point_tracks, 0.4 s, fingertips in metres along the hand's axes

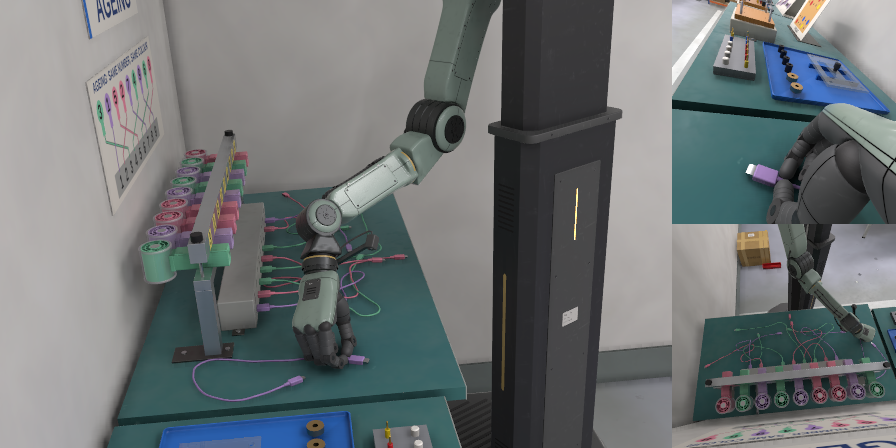R 15 245 1294, 35 91 23, -40 37 -84, 0, tips 23 43 128, 25 66 130, 8 53 89, -13 48 80. Base. Camera 713, -7 -92 -38
0: (319.5, 301.8, 1.266)
1: (345.7, 358.9, 1.302)
2: (341.2, 364.9, 1.286)
3 thumb: (0.023, 0.043, 0.128)
4 index: (0.025, 0.066, 0.130)
5 middle: (0.008, 0.053, 0.089)
6 ring: (-0.013, 0.048, 0.080)
base: (0.000, 0.000, 0.000)

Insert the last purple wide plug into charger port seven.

0: (319.5, 300.7, 1.265)
1: (345.8, 357.7, 1.302)
2: (341.4, 363.7, 1.285)
3 thumb: (0.023, 0.051, 0.125)
4 index: (0.026, 0.060, 0.126)
5 middle: (0.008, 0.053, 0.084)
6 ring: (-0.013, 0.049, 0.074)
